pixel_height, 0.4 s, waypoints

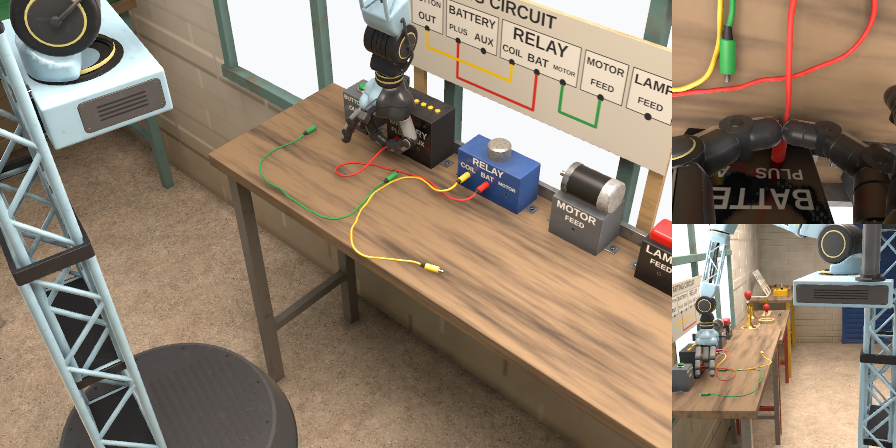R 36 1073 1474, -5 100 8, -76 -9 64, 0, tips 0 -13 160, 30 94 176, 0 8 161, -30 95 176. Base. Camera 1114, -5 66 75, 100 7 0

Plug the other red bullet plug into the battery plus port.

R386145041501500499501t500511493i500500499m500485491r500500500 B500500501
